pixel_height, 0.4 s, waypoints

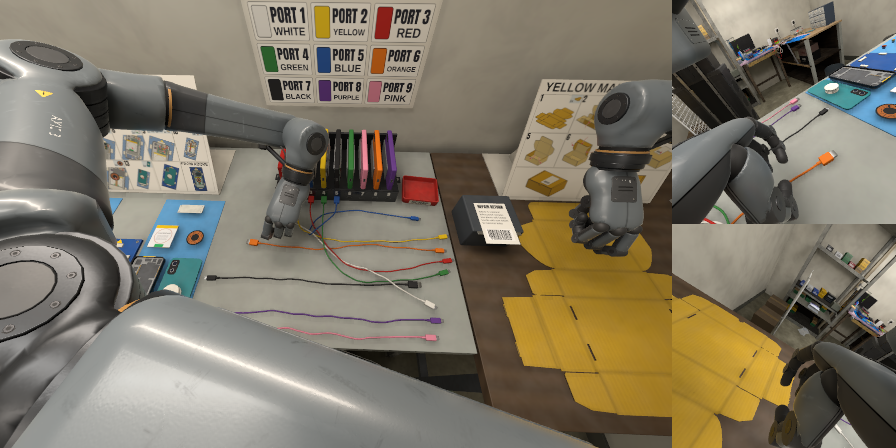R 465 411 234, 9 100 0, -11 1 -99, 13, tips 17 26 108, 26 67 109, 6 44 75, -13 40 67. L -142 515 318, -24 97 3, 19 2 98, 10, tips 17 -27 107, 26 -65 109, 6 -44 75, -13 -40 66. Base. Head 18 58. Camera 577, 0 84 54, 100 0 0

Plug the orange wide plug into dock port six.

R581235166500500500501t500500500i500500500m500500500r500500500 L258233047498465498501t500500500i500500500m500500500r500500500 B500500500 E500500
